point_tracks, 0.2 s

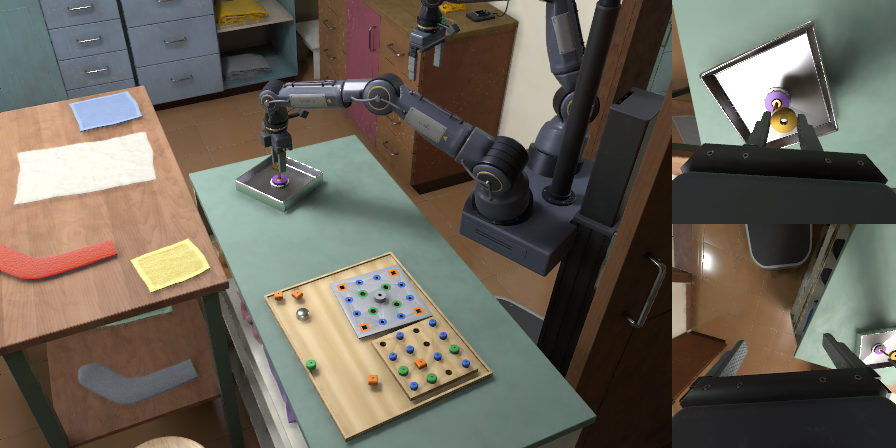R 259 -450 1877, 1 77 64, -67 47 -57, 110. L -166 -175 1892, 1 77 64, 45 57 -69, 37. Base. Camera 1157, -1 -77 -64
0: (427.6, 28.0, 1.800)
1: (437.3, 60.4, 1.913)
2: (410.6, 75.6, 1.840)
10: (275.5, 127.5, 1.815)
11: (282.1, 167.9, 1.872)
12: (274.6, 158.1, 1.912)
base: (0.000, 0.000, 0.000)

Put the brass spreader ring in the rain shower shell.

0: (427.7, 28.0, 1.800)
1: (437.3, 60.5, 1.914)
2: (410.5, 75.6, 1.840)
10: (275.3, 127.7, 1.831)
11: (281.2, 167.0, 1.892)
12: (275.0, 158.8, 1.925)
